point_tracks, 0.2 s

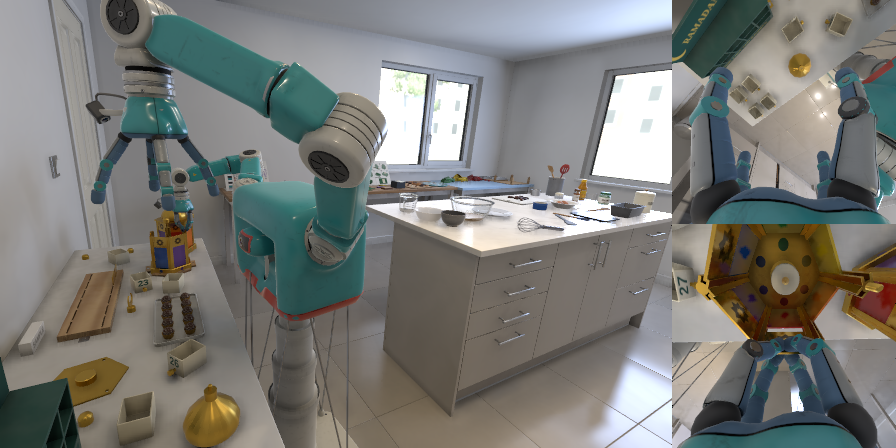R -627 18 1386, -3 96 29, 32 -26 91, 0, tips 0 -7 123, 8 0 122, 0 7 123, -7 0 123. L -250 -45 476, -4 96 27, -55 -24 80, 126, tips 0 73 123, 73 0 123, 0 -73 123, -73 0 123. Base. Camera 577, 4 -96 -27
0: (180.7, 199.1, 1.352)
1: (181.8, 228.1, 1.376)
2: (185.4, 226.7, 1.395)
3: (0.000, -0.007, 0.123)
4: (0.008, 0.000, 0.122)
5: (0.000, 0.007, 0.123)
6: (-0.007, 0.000, 0.123)
10: (150.8, 102.0, 0.445)
11: (153.4, 183.6, 0.535)
12: (167.4, 201.1, 0.418)
13: (0.000, 0.073, 0.123)
14: (0.073, 0.000, 0.123)
15: (0.000, -0.073, 0.123)
16: (-0.073, 0.000, 0.123)
base: (0.000, 0.000, 0.000)

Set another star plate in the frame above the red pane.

0: (180.8, 200.1, 1.352)
1: (181.9, 229.0, 1.377)
2: (185.4, 227.7, 1.396)
3: (0.000, 0.016, 0.107)
4: (-0.019, -0.001, 0.100)
5: (-0.001, -0.023, 0.098)
6: (0.023, -0.001, 0.099)
10: (150.9, 102.1, 0.444)
11: (153.5, 183.7, 0.534)
12: (167.5, 201.2, 0.418)
